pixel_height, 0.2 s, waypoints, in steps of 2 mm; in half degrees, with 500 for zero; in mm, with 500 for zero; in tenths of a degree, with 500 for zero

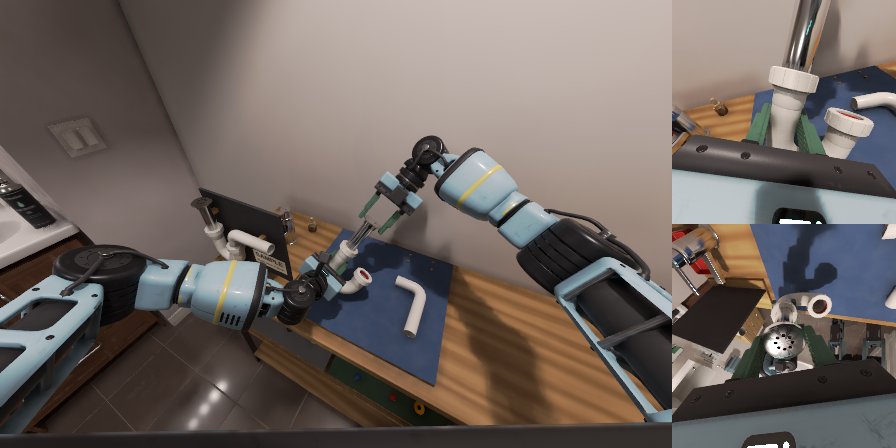R 96 370 457, -60 77 -21, 77 48 -42, 55. L 10 491 432, 47 30 83, 73 41 -55, 35. Base. Camera 1447, 0 64 77, 100 0 0

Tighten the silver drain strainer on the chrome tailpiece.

R372221538483522492491 L338258478500500501490 B500500500
